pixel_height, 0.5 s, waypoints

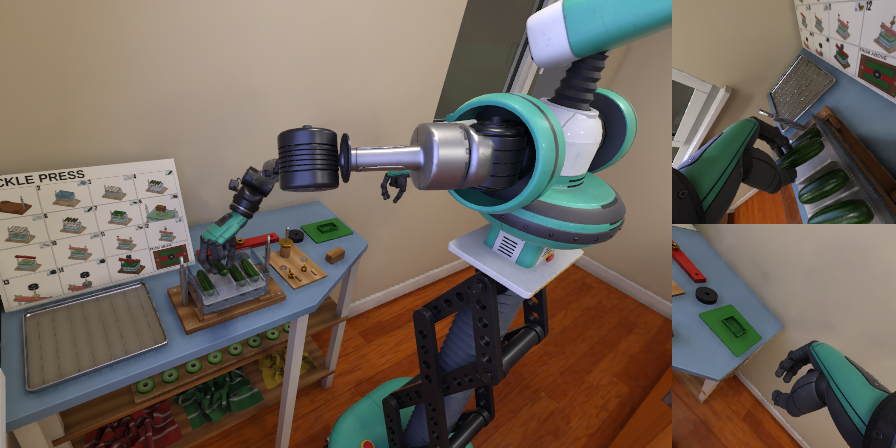R 276 565 1144, 0 100 0, -77 0 64, 18, tips 15 30 125, 24 63 125, 6 63 126, -10 40 66, -21 39 60. L -191 596 718, 14 97 -20, 80 1 60, 22, tips 15 -28 125, 24 -64 126, 6 -65 125, -10 -43 56, -22 -42 51. Base. Camera 718, 8 52 85, 99 -15 0

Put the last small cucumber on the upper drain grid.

R390197154500500500501t500499500m500501500r500500500l500500500 L220271104500500500486t502489497i499507498m500504498r500500500l500500500 B500500500
